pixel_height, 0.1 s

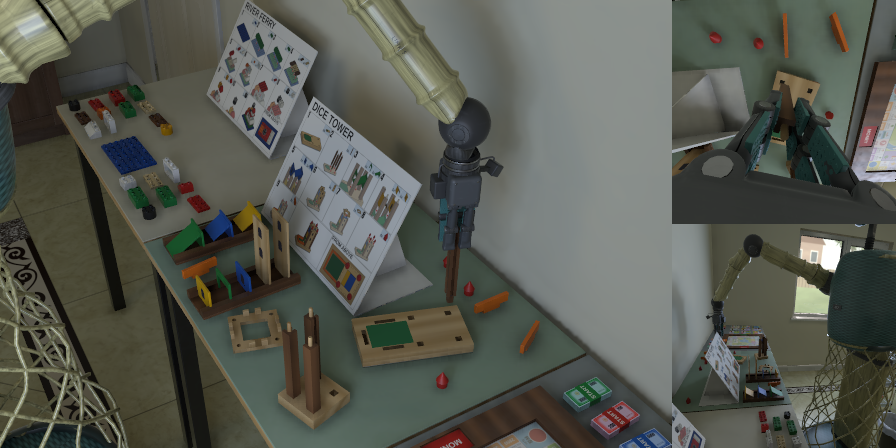R 199 924 1246, -1 100 -1, 17 -1 -99, 17. Base. Camera 1140, -1 58 81, 100 2 0

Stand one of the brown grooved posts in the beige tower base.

R454243194500500499483 B500500500
